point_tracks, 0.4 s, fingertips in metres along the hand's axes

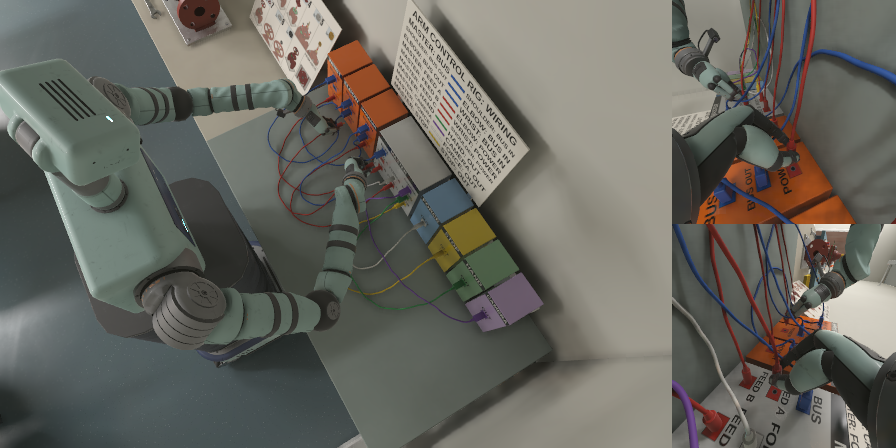R 89 -163 1264, 64 -18 75, -53 -81 26, 2, tips 13 30 104, 13 50 105, 5 38 53. L -1 -300 1360, 66 -11 75, -47 -84 29, 3, tips 12 -28 105, 13 -49 105, 6 -37 56. Base. Camera 2058, 1 -32 -95
0: (339.6, 169.6, 1.174)
1: (368.3, 168.9, 1.261)
2: (364.1, 163.0, 1.266)
3 thumb: (0.013, 0.030, 0.104)
4 index: (0.013, 0.050, 0.105)
5 middle: (0.005, 0.038, 0.053)
10: (307.1, 123.0, 1.270)
11: (332.9, 122.4, 1.363)
12: (336.3, 128.0, 1.356)
13 thumb: (0.012, -0.028, 0.105)
14 index: (0.013, -0.049, 0.105)
15 middle: (0.006, -0.037, 0.056)
base: (0.000, 0.000, 0.000)

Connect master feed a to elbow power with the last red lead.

0: (341.2, 168.6, 1.175)
1: (369.6, 168.0, 1.263)
2: (365.8, 162.6, 1.268)
3 thumb: (0.014, 0.040, 0.100)
4 index: (0.015, 0.040, 0.102)
10: (308.8, 122.7, 1.271)
11: (334.3, 122.1, 1.364)
12: (337.4, 127.2, 1.358)
13 thumb: (0.013, -0.034, 0.103)
14 index: (0.014, -0.043, 0.104)
15 middle: (0.006, -0.037, 0.055)
